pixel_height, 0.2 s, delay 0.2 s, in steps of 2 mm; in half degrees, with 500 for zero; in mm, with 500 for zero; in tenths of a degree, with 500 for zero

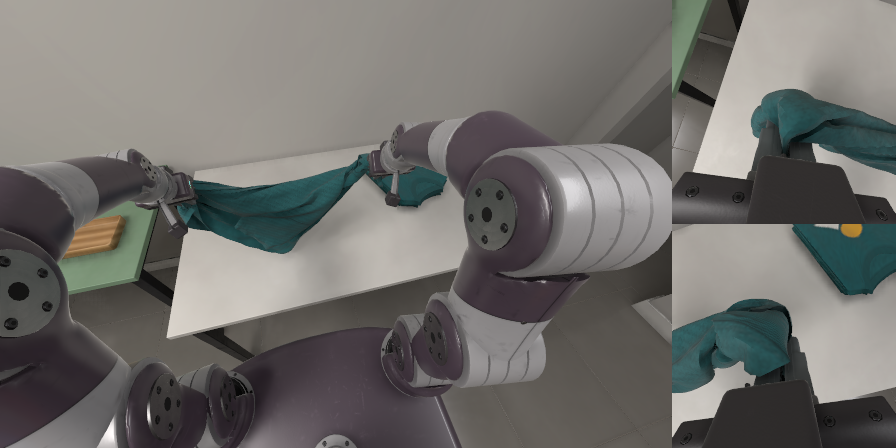R 114 419 498, -9 80 60, 99 0 14, 8. L -358 418 400, -19 81 55, 94 0 33, 11. Base. Camera 1589, 0 79 61, 100 0 0

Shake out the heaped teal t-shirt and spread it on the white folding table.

R371195551492498499496 L200228551487500495495 B500500500
